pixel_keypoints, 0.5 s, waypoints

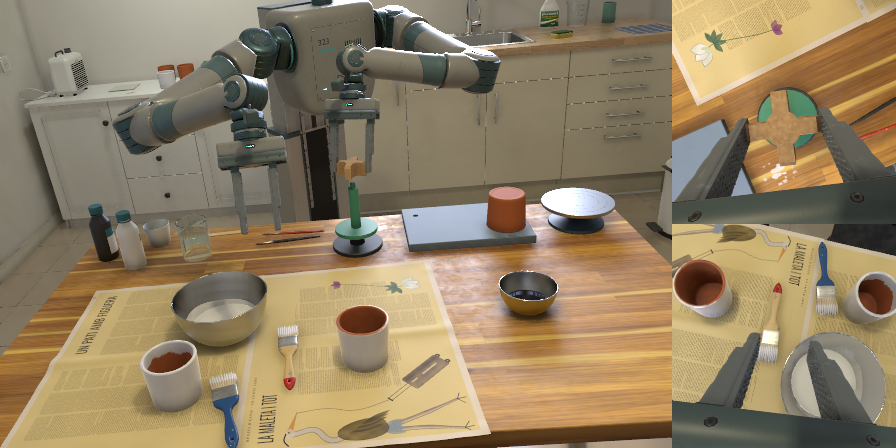R -144 4 1147, 13 99 -4, -99 12 -5, 52. L 39 -140 1482, 0 99 14, -96 -5 29, 74. Base. Camera 731, -9 -90 -43

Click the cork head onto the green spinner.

R417410500 L516359509500431507532432510 B500500500
